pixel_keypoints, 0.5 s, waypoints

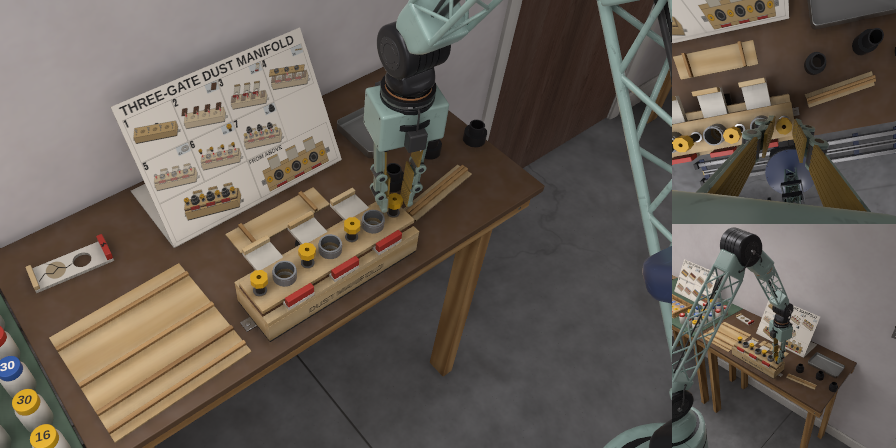R 112 -55 1326, -2 64 77, 95 -23 22, 37. Camera 1117, 1 -64 -77

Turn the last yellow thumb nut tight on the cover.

R563387500548459501568451499
